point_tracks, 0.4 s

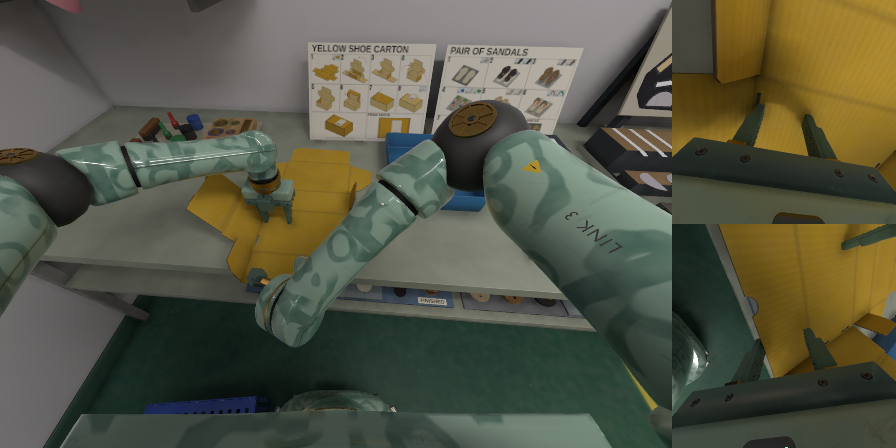R -46 119 512, 6 4 100, 8 -100 3, 54. L -157 -16 621, 0 62 79, 100 6 -5, 53. Base. Head 0 52. Camera 494, 0 -62 -79
0: (304.2, 290.3, 0.392)
1: (313.2, 293.5, 0.510)
2: (315.8, 259.9, 0.513)
10: (266.1, 183.8, 0.526)
11: (290.1, 218.0, 0.619)
12: (263.4, 216.4, 0.623)
base: (0.000, 0.000, 0.000)
head: (-0.001, 0.908)

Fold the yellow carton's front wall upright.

0: (303.6, 271.5, 0.376)
1: (313.7, 276.3, 0.495)
2: (315.8, 246.4, 0.496)
10: (266.5, 186.9, 0.534)
11: (290.6, 220.4, 0.625)
12: (264.4, 219.0, 0.630)
head: (0.001, 0.908)
